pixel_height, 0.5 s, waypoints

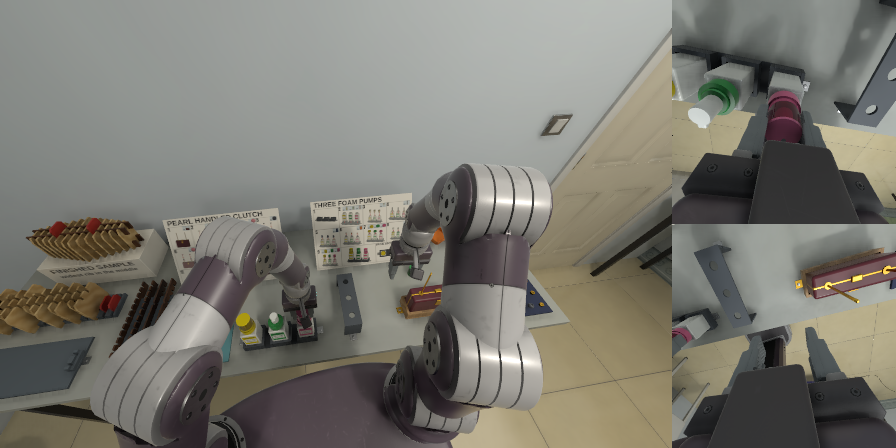R 192 610 385, 0 100 0, 100 0 7, 54. L -104 753 328, 0 100 -1, 99 0 15, 40. Base. Camera 911, 0 73 69, 100 0 0

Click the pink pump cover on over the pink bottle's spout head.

R402272301500500500500 L302312163500500500489 B500500500
